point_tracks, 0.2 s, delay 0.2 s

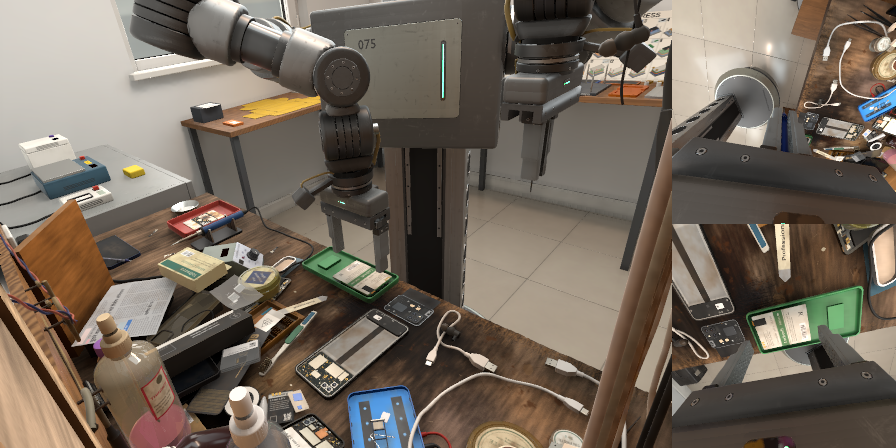R 39 51 680, 12 88 47, -68 -27 68, 91. L 256 -73 519, 11 88 47, -72 39 -57, 8. Base. Camera 425, -11 -88 -47
0: (350.9, 187.8, 0.624)
1: (382.8, 263.9, 0.642)
2: (335.5, 242.9, 0.718)
10: (544.9, 68.9, 0.463)
11: (527.7, 170.4, 0.511)
12: (537.4, 163.5, 0.527)
base: (0.000, 0.000, 0.000)

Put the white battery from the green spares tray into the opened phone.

0: (353.2, 205.7, 0.638)
1: (384.5, 279.7, 0.656)
2: (337.7, 257.5, 0.731)
10: (544.9, 68.9, 0.463)
11: (529.1, 169.4, 0.514)
12: (536.0, 164.5, 0.525)
base: (0.000, 0.000, 0.001)
